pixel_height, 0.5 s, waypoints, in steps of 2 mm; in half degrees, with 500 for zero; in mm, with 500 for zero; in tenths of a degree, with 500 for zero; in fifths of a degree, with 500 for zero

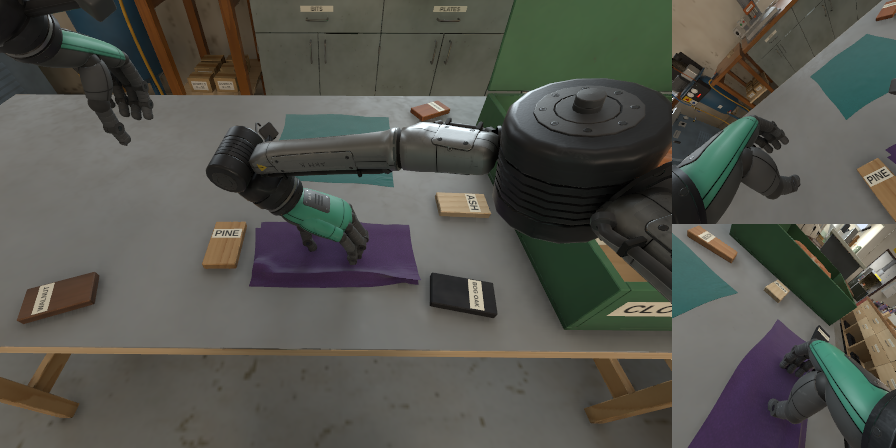R -8 418 317, 5 100 -1, 100 -5 1, 50, tips 15 14 124, 21 79 126, 4 79 126, -13 80 121, -28 82 109. L -295 236 401, -1 100 0, 0 0 -100, 50, tips 15 -14 125, 21 -79 126, 4 -79 125, -12 -80 122, -28 -81 109. Base. Head 0 38. Camera 1234, 0 75 66, 100 0 0

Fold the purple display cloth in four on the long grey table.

R329244407500500500491t500506500i500495500m500495500r500495500l500496500 L132121499500500500501t500500500i500500500m500500500r500500500l500500500 B500500500 E500500
